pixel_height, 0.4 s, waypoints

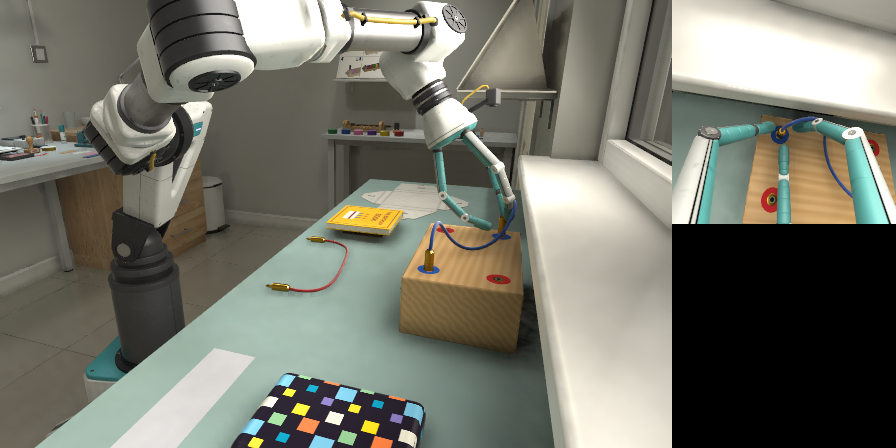R 262 221 689, 50 82 -28, -62 11 -77, 30, tips 0 -21 199, 17 10 199, -20 11 200. Base. Camera 340, 0 32 95, 100 0 0

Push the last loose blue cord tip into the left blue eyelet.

R499207132530512529499t500500500i500500500m503499500 B500500500
